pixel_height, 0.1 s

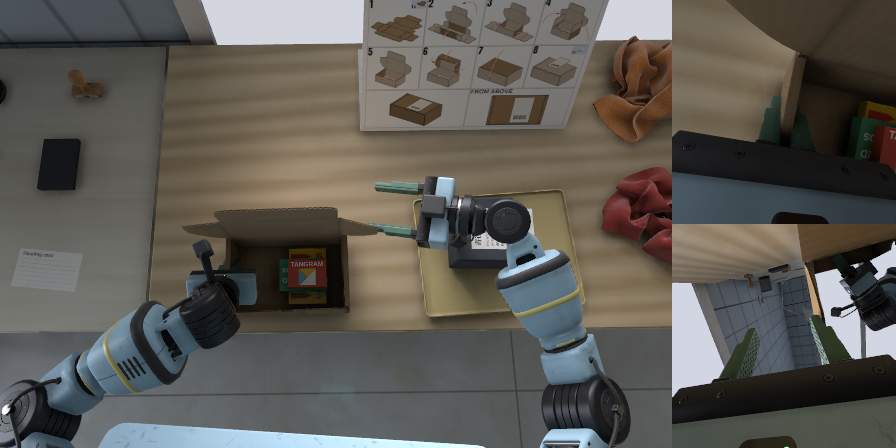R 71 875 273, -95 24 18, -18 2 -98, 60. L -195 989 194, -3 84 54, 100 1 3, 9. Base. Camera 1023, 0 96 27, 100 0 0

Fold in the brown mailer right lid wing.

R365223148506492500511 L231265033500500501497 B500500500
